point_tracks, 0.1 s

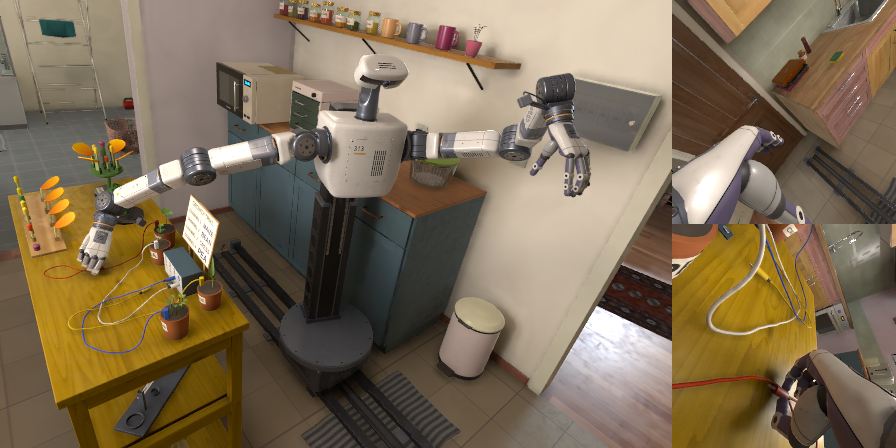R -779 150 1271, -48 81 32, 32 51 -80, 2, tips 18 34 105, 19 58 108, 7 44 69, -10 40 62, -21 40 56. L 530 -106 973, -12 86 49, -32 -51 80, 96, tips 15 12 123, 21 -106 124, 4 -106 125, -13 -107 122, -28 -104 102. Base. Camera 857, 12 -86 -49
0: (103.8, 239.8, 1.233)
1: (93.4, 267.7, 1.280)
2: (92.2, 271.8, 1.263)
3: (0.018, 0.034, 0.105)
4: (0.019, 0.058, 0.108)
5: (0.007, 0.044, 0.069)
6: (-0.010, 0.040, 0.062)
7: (-0.021, 0.040, 0.056)
10: (570.9, 132.4, 0.913)
11: (533.3, 170.5, 1.019)
12: (569.2, 190.3, 0.926)
13: (0.015, 0.012, 0.123)
14: (0.021, -0.106, 0.124)
15: (0.004, -0.106, 0.125)
16: (-0.013, -0.107, 0.122)
17: (-0.028, -0.104, 0.102)
base: (0.000, 0.000, 0.000)

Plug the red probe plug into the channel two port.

0: (104.8, 236.4, 1.215)
1: (98.0, 265.6, 1.267)
2: (97.1, 269.4, 1.251)
3: (0.017, 0.034, 0.105)
4: (0.019, 0.055, 0.106)
5: (0.006, 0.044, 0.069)
6: (-0.010, 0.041, 0.061)
7: (-0.022, 0.041, 0.055)
10: (571.0, 132.5, 0.913)
11: (533.4, 170.5, 1.019)
12: (569.4, 190.3, 0.926)
